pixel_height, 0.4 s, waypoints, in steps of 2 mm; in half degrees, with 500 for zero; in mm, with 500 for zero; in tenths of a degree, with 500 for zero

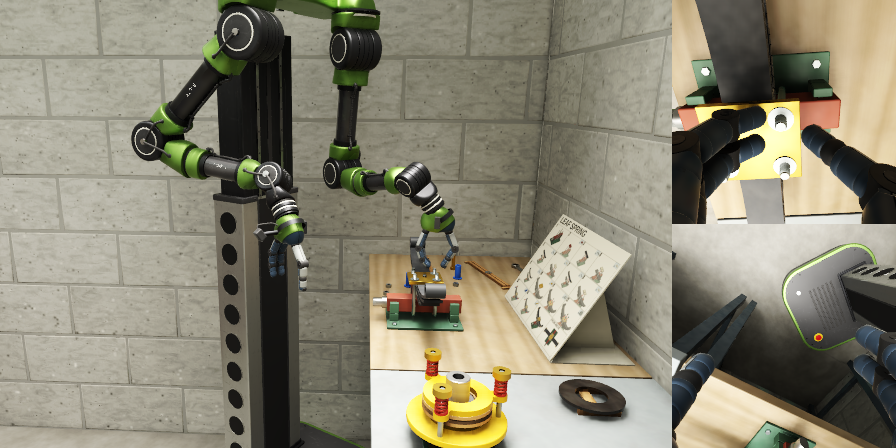R -109 418 1223, 0 100 1, -57 -1 82, 103, tips 0 -61 145, 12 59 147, -12 59 147. L 274 435 1408, 0 100 -1, 98 0 -21, 26, tips 0 22 146, 12 -21 147, -12 -21 147. Base. Camera 1435, 0 23 97, 100 -1 0

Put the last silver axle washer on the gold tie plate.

R288276509500500500501t500500500i500500499m500500499 L450252501501448501501t500500500i500500500m500500500 B500500500
